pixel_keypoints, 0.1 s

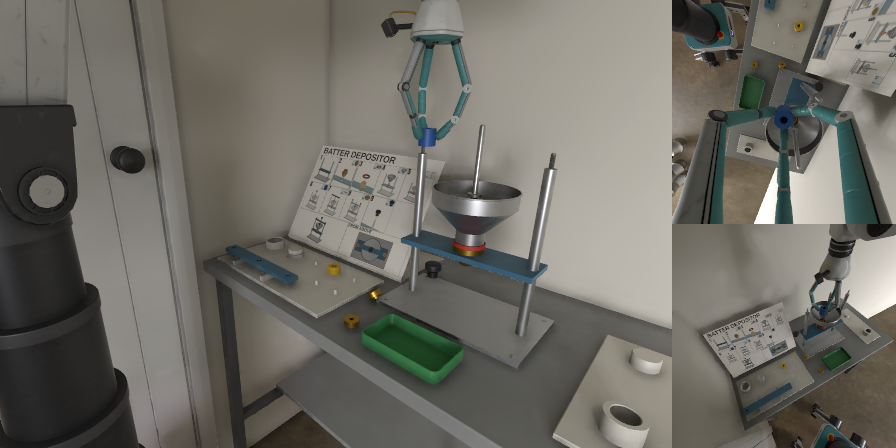R 160 -160 664, -1 94 33, 84 -17 51, 24, tips 0 -19 198, 16 9 198, -16 9 199. Base. Camera 402, 0 -95 -32

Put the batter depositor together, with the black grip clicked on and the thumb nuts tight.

R632197450618317457629317446t500507498i487493495m514494495 B500500500
